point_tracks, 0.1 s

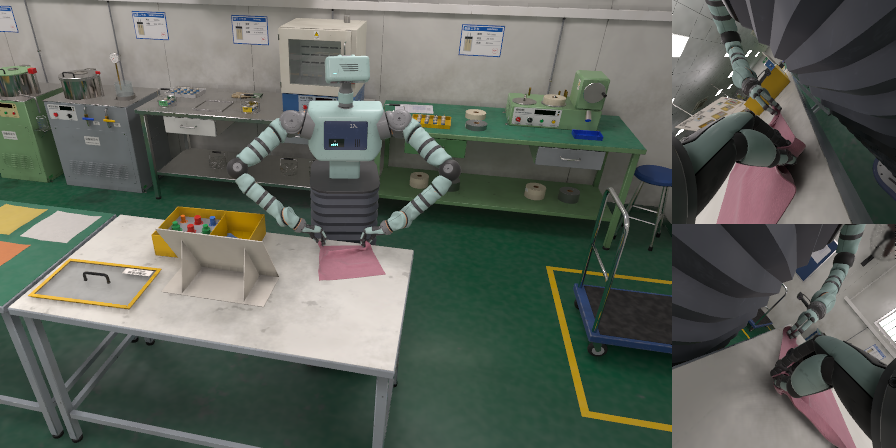R -70 85 2263, 30 83 47, 95 -25 -17, 0, tips 11 39 102, 20 44 104, 2 48 106. L 130 90 2259, -32 82 48, 95 30 13, 0, tips 12 -36 105, 18 -42 105, 3 -43 107. Base. Camera 1232, 1 -87 -50
0: (310.6, 219.6, 2.207)
1: (317.2, 242.7, 2.265)
2: (321.5, 241.6, 2.262)
3: (0.011, 0.039, 0.102)
4: (0.020, 0.044, 0.104)
5: (0.002, 0.048, 0.106)
10: (374.1, 221.2, 2.201)
11: (366.5, 244.0, 2.260)
12: (362.3, 242.7, 2.257)
13: (0.012, -0.036, 0.105)
14: (0.018, -0.042, 0.105)
15: (0.003, -0.043, 0.107)
base: (0.000, 0.000, 0.000)

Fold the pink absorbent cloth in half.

0: (310.3, 219.8, 2.207)
1: (316.8, 242.9, 2.265)
2: (321.1, 241.8, 2.262)
3: (0.017, 0.062, 0.090)
4: (0.016, 0.030, 0.097)
5: (0.004, 0.038, 0.101)
10: (374.2, 221.2, 2.200)
11: (366.8, 244.1, 2.259)
12: (362.6, 242.8, 2.257)
13: (0.015, -0.062, 0.094)
14: (0.015, -0.024, 0.097)
15: (0.004, -0.032, 0.101)
